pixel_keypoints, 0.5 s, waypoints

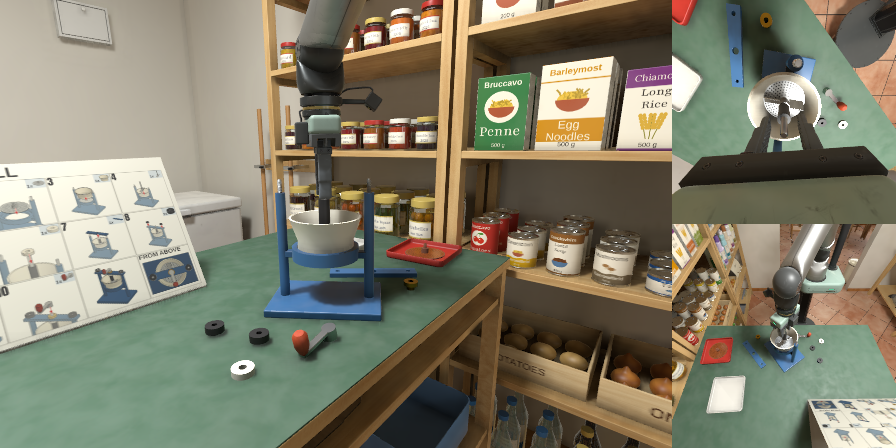R -21 -59 624, 2 97 23, 15 22 -96, 38. Base. Camera 292, -2 -97 -22

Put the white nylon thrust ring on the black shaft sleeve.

R471291421472407434476411413 B500500500
